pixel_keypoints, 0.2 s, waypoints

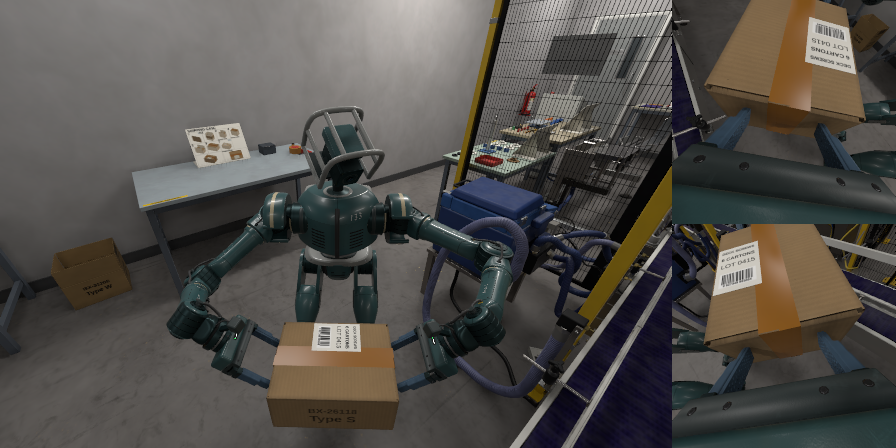R -153 320 652, 76 57 32, -4 52 -85, 90. L 145 324 645, -75 56 36, 3 -51 86, 90. Base. Camera 1503, 0 -86 -51

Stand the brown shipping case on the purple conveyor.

R393667503443671497433733506 L603675501554677494561739502 B502500505
